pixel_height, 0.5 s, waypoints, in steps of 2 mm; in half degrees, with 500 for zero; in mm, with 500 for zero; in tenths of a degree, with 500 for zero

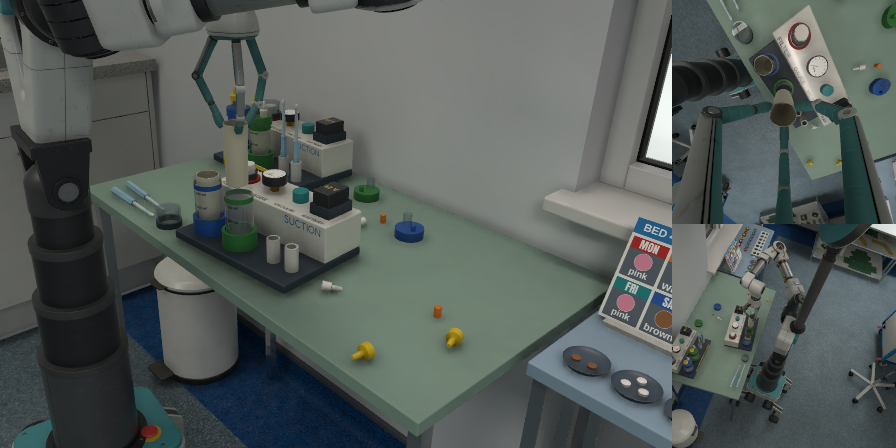R -160 341 1086, 0 100 0, 97 0 -24, 36, tips 0 -26 199, 21 11 199, -20 12 199. Base. Camera 1394, 1 44 90, 100 -3 0

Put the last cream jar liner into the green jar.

R235130521500499500486t500507499i489495497m510495497 B501500500
